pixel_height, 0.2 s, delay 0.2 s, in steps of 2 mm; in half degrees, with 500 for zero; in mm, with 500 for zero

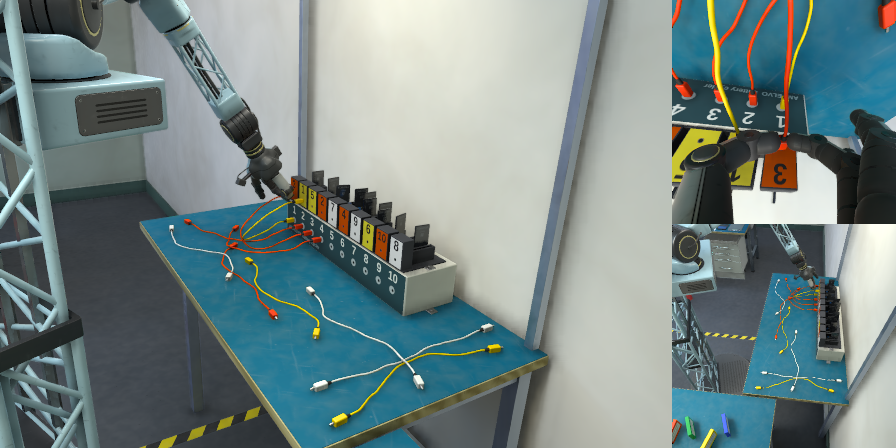R -144 559 1638, 42 85 31, -60 1 80, 6, tips 0 -16 157, 30 95 176, 0 13 161, -30 95 176. Camera 1493, 1 37 93, 100 -4 0

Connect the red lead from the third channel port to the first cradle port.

R287195466500497500494t500515491i500500499m500476484r500501500
